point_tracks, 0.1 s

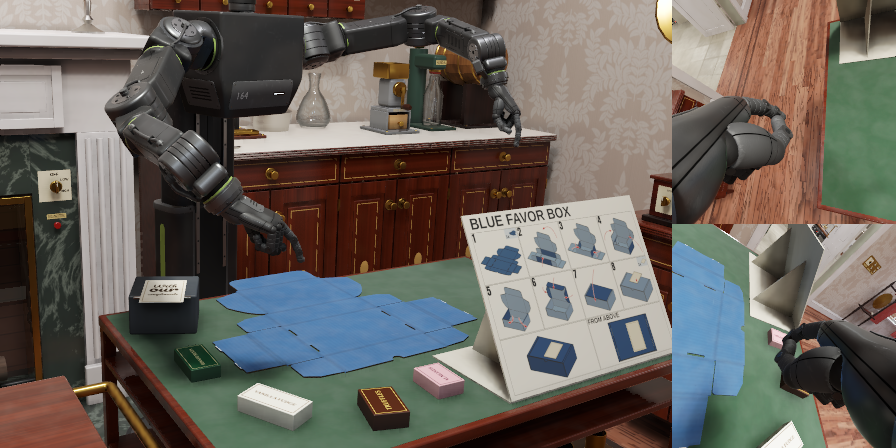R -108 62 1182, 7 95 29, 100 -8 3, 0, tips 28 66 79, 24 92 102, 5 34 53, -8 31 49, -19 32 46. L 370 -205 1751, -35 92 20, -89 -39 25, 0, tips 27 -66 79, 24 -92 102, 4 -34 54, -8 -32 49, -18 -32 46. Base. Camera 556, 4 -97 -26
0: (258.0, 188.6, 1.147)
1: (259.4, 263.2, 1.182)
2: (272.2, 262.1, 1.183)
3: (0.028, 0.066, 0.079)
4: (0.024, 0.092, 0.102)
5: (0.005, 0.034, 0.053)
6: (-0.008, 0.031, 0.049)
7: (-0.019, 0.032, 0.046)
10: (515.0, 85.5, 1.727)
11: (490.5, 133.1, 1.753)
12: (498.6, 136.3, 1.748)
13: (0.027, -0.066, 0.079)
14: (0.024, -0.092, 0.102)
15: (0.004, -0.034, 0.054)
16: (-0.008, -0.032, 0.049)
17: (-0.018, -0.032, 0.046)
base: (0.000, 0.000, 0.000)

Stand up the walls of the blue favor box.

0: (247.2, 191.2, 1.149)
1: (246.6, 266.3, 1.180)
2: (259.4, 265.3, 1.182)
3: (0.028, 0.065, 0.080)
6: (-0.008, 0.032, 0.049)
7: (-0.018, 0.032, 0.046)
10: (515.1, 85.5, 1.727)
11: (490.5, 133.2, 1.753)
12: (498.6, 136.3, 1.748)
13: (0.027, -0.065, 0.079)
